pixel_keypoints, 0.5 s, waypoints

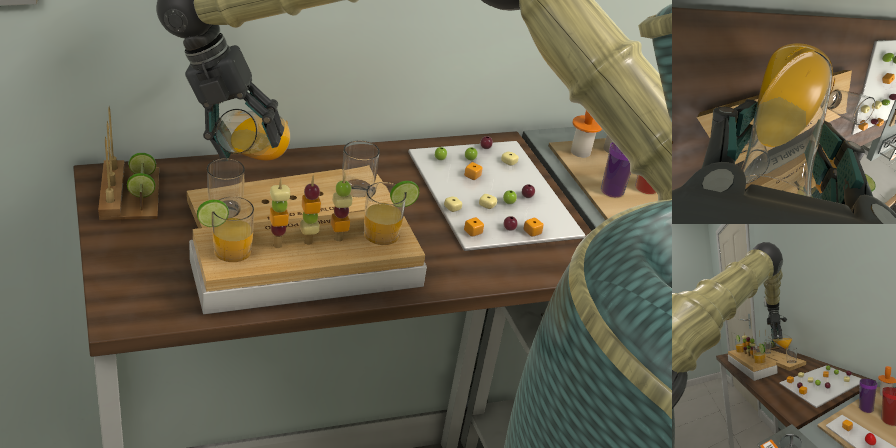R -135 -134 1583, 36 78 51, 92 -21 -32, 75. Base. Camera 955, 7 -80 -59

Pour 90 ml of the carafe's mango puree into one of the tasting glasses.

R375282489391379497435360495 B500500500
